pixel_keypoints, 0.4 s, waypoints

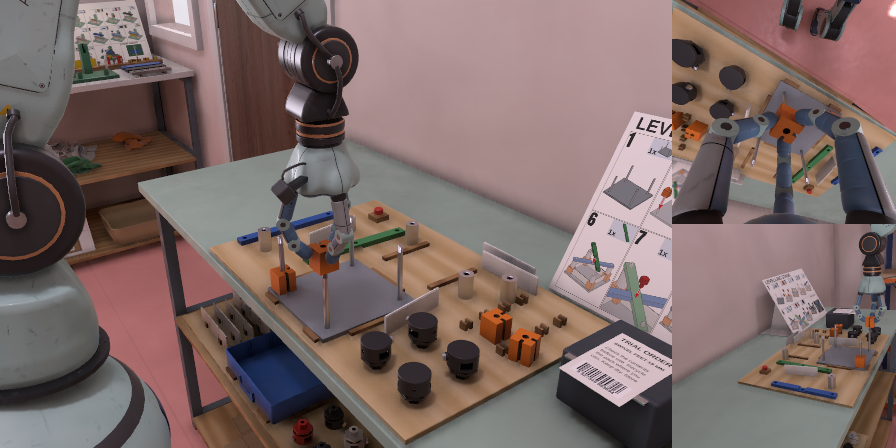R -15 32 807, 2 90 44, -53 -36 77, 28, tips 0 -18 146, 20 11 146, -21 12 146. Base. Camera 517, -3 -91 -42

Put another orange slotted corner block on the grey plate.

R485419505494551512482537498t500504499i490498496m509497497
